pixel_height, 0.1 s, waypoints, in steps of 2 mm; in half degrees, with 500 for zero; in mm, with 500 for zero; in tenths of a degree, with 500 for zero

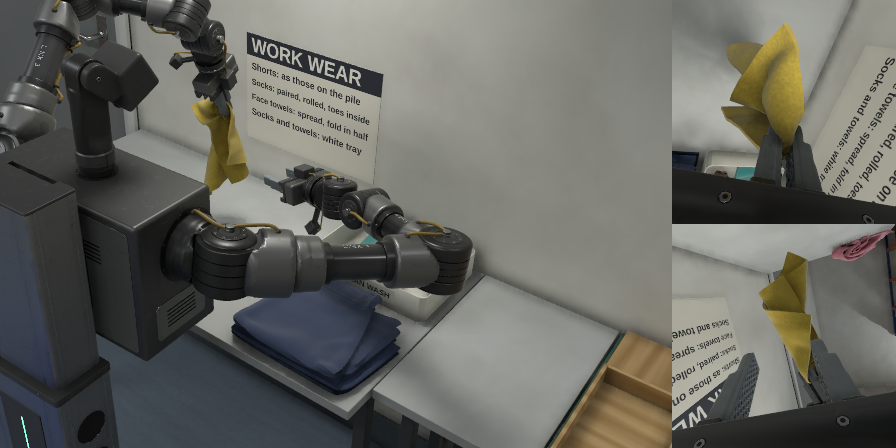R -80 861 1539, -63 20 75, -77 0 -64, 51. L -215 760 1673, 17 93 33, 42 -37 83, 6. Base. Camera 1847, 3 54 84, 100 -5 0

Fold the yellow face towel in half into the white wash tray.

R275175492501506501500 L225107543500486500499 B500500500
